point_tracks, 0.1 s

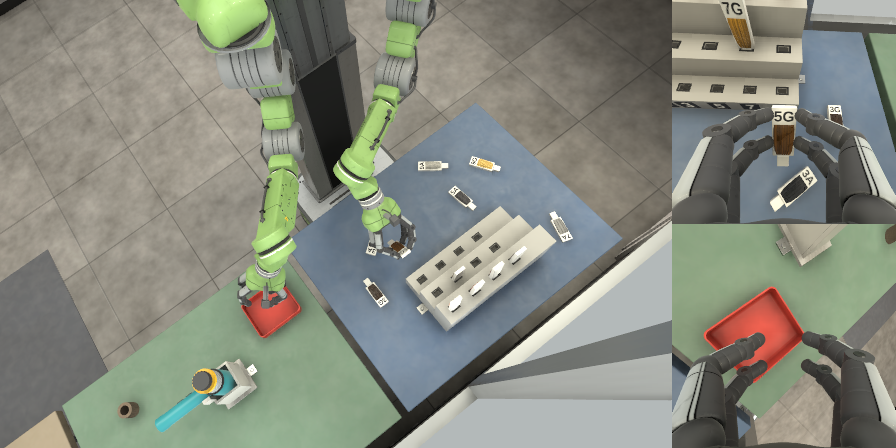R -194 186 1205, -25 56 79, -97 -7 -25, 40, tips 18 -28 146, 18 28 146, -18 28 146, -18 -29 147. L 161 59 1195, 48 74 47, -80 59 -12, 22, tips 18 19 146, 18 -19 146, -18 -19 146, -18 19 146. Base. Camera 1257, -13 -34 -93
0: (265.2, 273.1, 1.110)
1: (270.8, 295.8, 1.212)
2: (247.2, 295.1, 1.197)
3: (0.018, -0.028, 0.146)
4: (0.018, 0.028, 0.146)
5: (-0.018, 0.028, 0.146)
6: (-0.018, -0.029, 0.147)
10: (377.9, 210.7, 1.139)
11: (391.8, 251.4, 1.193)
12: (404.8, 241.5, 1.198)
13: (0.018, 0.019, 0.146)
14: (0.018, -0.019, 0.146)
15: (-0.018, -0.019, 0.146)
16: (-0.018, 0.019, 0.146)
base: (0.000, 0.000, 0.000)

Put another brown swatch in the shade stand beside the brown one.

0: (286.8, 271.2, 1.104)
1: (292.5, 292.3, 1.210)
2: (269.2, 293.5, 1.194)
3: (0.019, -0.027, 0.146)
4: (0.018, 0.027, 0.146)
10: (391.6, 208.2, 1.139)
11: (411.2, 249.5, 1.175)
12: (419.7, 243.0, 1.178)
13: (0.018, 0.002, 0.139)
14: (0.018, 0.006, 0.135)
15: (-0.018, 0.006, 0.135)
16: (-0.018, -0.006, 0.135)
